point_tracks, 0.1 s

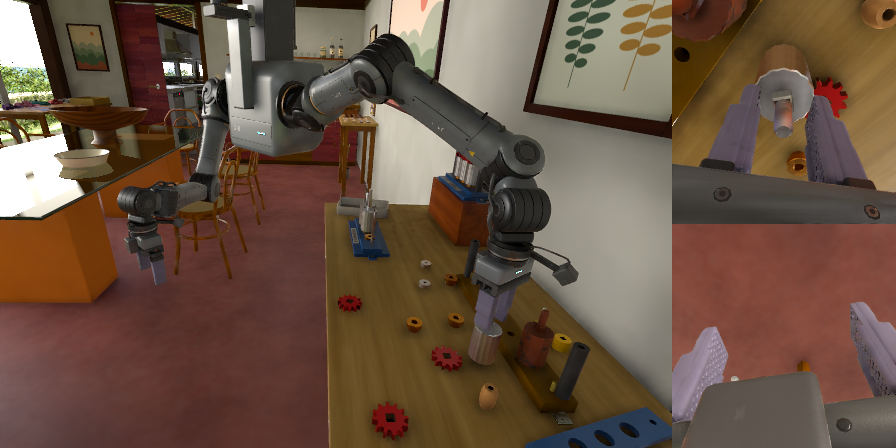R -509 133 952, -4 92 40, -73 -30 61, 94. L 283 168 625, -4 92 40, -85 18 -50, 35. Base. Camera 1303, 4 -92 -40
0: (143.5, 231.7, 0.905)
1: (160.2, 279.0, 0.917)
2: (143.6, 263.4, 0.988)
10: (505.3, 257.6, 0.578)
11: (480.4, 320.3, 0.612)
12: (499.3, 310.7, 0.639)
base: (0.000, 0.000, 0.000)

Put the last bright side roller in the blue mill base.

10: (505.4, 257.6, 0.578)
11: (486.6, 317.2, 0.620)
12: (493.6, 313.6, 0.631)
